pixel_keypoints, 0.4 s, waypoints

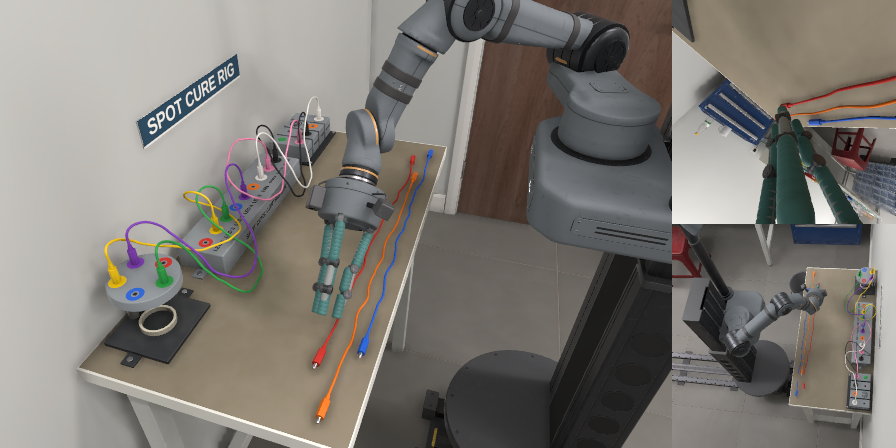R -15 130 775, -24 96 -16, 23 21 95, 23. Base. Camera 632, -1 -80 -61

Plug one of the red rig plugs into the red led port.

R509564517483664486488673483 B500500500
